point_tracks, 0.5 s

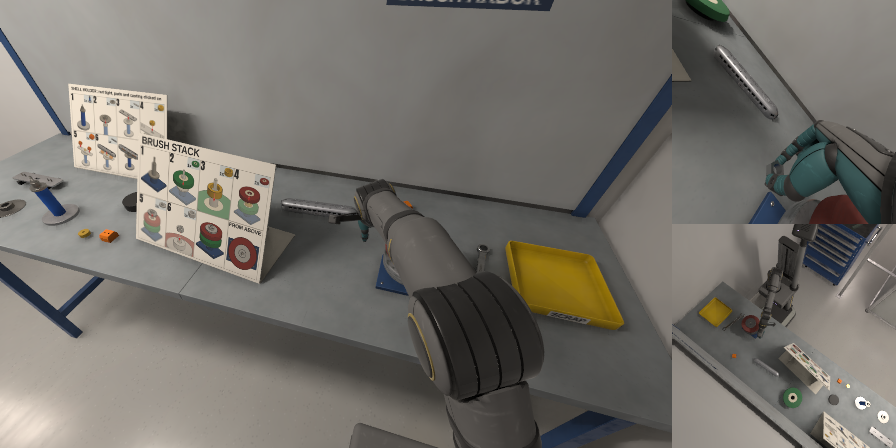R 73 24 740, 0 74 67, 14 -67 73, 7, tips 13 25 104, 13 51 105, 6 38 53. Base. Head 16 43. Camera 625, 0 -73 -68
0: (367.8, 193.9, 0.659)
1: (363.8, 236.4, 0.730)
2: (364.5, 228.9, 0.750)
3: (0.013, 0.025, 0.104)
4: (0.013, 0.051, 0.105)
5: (0.006, 0.038, 0.053)
base: (0.000, 0.000, 0.000)
head: (0.272, 0.747)

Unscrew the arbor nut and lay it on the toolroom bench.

0: (356.8, 219.8, 0.725)
1: (353.4, 255.2, 0.800)
2: (355.7, 250.0, 0.814)
3: (0.014, 0.036, 0.101)
4: (0.015, 0.039, 0.101)
head: (0.269, 0.747)
